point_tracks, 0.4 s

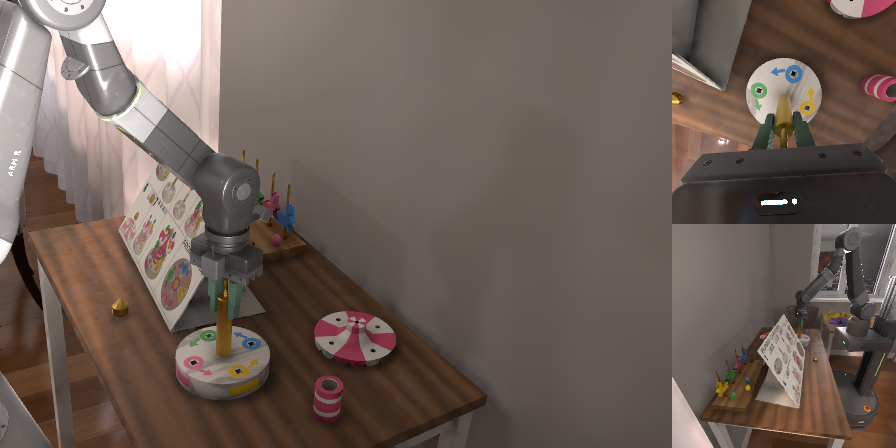R -185 138 1113, -10 89 45, 87 30 -39, 25. Base. Camera 1570, 10 -89 -45
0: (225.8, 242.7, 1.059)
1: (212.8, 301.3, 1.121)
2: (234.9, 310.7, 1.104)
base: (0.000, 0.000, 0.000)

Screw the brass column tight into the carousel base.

0: (225.8, 243.0, 1.059)
1: (210.4, 300.3, 1.124)
2: (237.4, 312.4, 1.101)
